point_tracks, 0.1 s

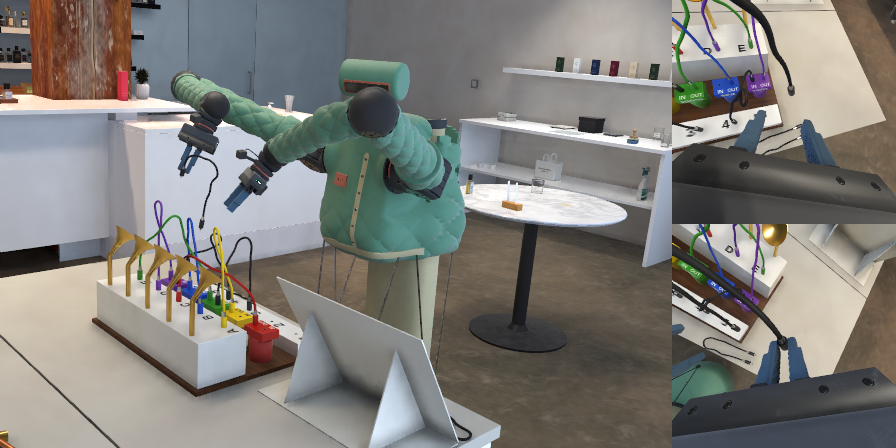R -445 -165 2146, -40 90 -16, -91 -41 -2, 12. L -307 -55 2123, -67 74 -1, -30 -26 92, 50. Base. Camera 780, 6 -97 -25
0: (201.3, 131.0, 2.165)
1: (188.7, 169.2, 2.146)
2: (178.7, 164.7, 2.145)
10: (256.9, 173.5, 2.124)
11: (227.3, 201.4, 2.155)
12: (231.4, 207.1, 2.091)
base: (0.000, 0.000, 0.000)

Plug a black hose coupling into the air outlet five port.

0: (201.3, 131.0, 2.164)
1: (186.8, 168.4, 2.146)
2: (180.5, 165.6, 2.145)
10: (255.1, 178.7, 2.123)
11: (224.0, 204.2, 2.156)
12: (228.0, 211.5, 2.094)
